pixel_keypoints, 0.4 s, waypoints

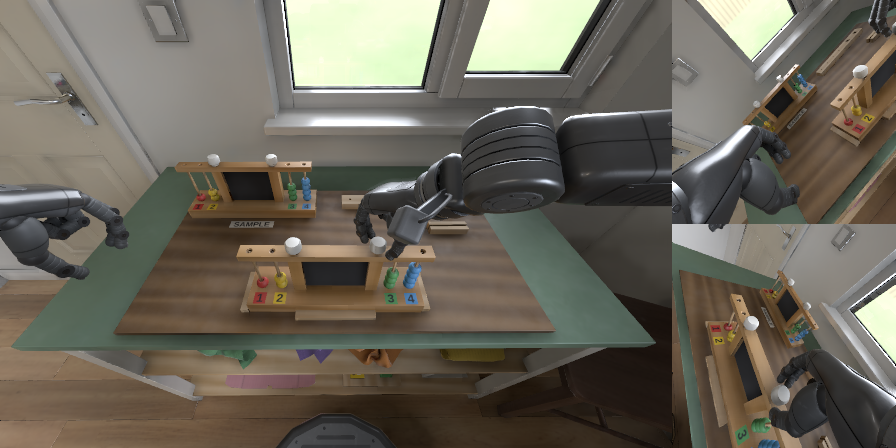R 72 32 399, 0 70 72, -62 -56 55, 35, tips 15 22 124, 23 72 126, 7 72 126, -10 41 66, -22 39 60. L -329 41 330, 0 70 72, -26 69 -67, 37, tips 15 -20 124, 24 -72 125, 6 -73 125, -10 -40 66, -22 -39 59. Base. Head 0 37. Camera 491, 0 -69 -72

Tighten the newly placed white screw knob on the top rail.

R553439503560530532524523475t500500500i500500500m500500500r500500500l500500499 L178437501240571496281518505t500501499i500501500m500499500r500500500l500499500 B500500500
